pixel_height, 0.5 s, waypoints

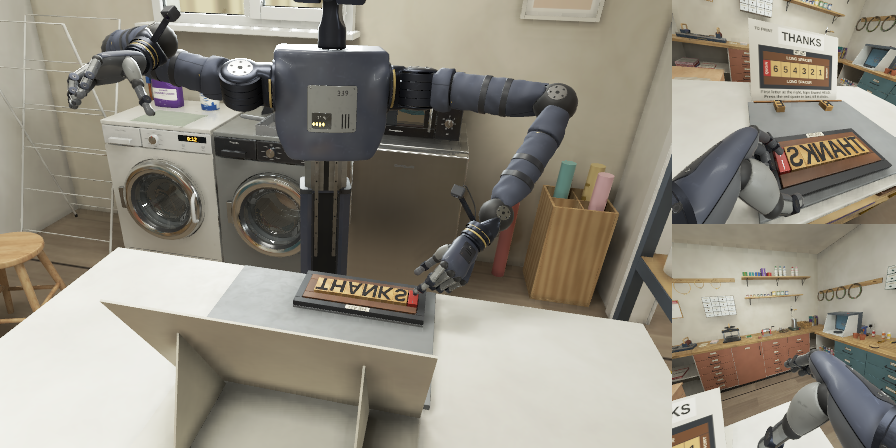R -382 195 843, 26 64 -72, -76 -33 -56, 96, tips 15 -12 123, 21 106 124, 4 106 125, -13 107 122, -28 104 102. L 197 564 867, -69 71 15, 21 0 98, 41, tips 15 -9 124, 13 -86 125, 6 -44 74, -10 -41 66, -22 -39 60. Base. Camera 627, 1 45 89, 100 -3 0

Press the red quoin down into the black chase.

R114102432 L420272083500500500515t500513500i503488501m500500500r500500500l500500500 B500500500
